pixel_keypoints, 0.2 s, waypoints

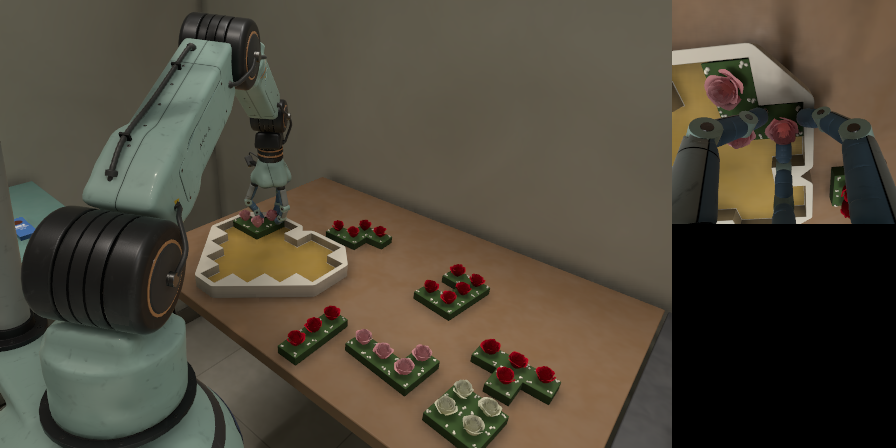R -158 -22 1178, -4 87 49, 97 -8 21, 34, tips 0 -27 146, 21 11 146, -21 11 146. Base. Camera 1421, 3 -87 -48

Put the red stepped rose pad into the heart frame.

R434417501423485500449483501t500498500i504503500m495503500 B500500500
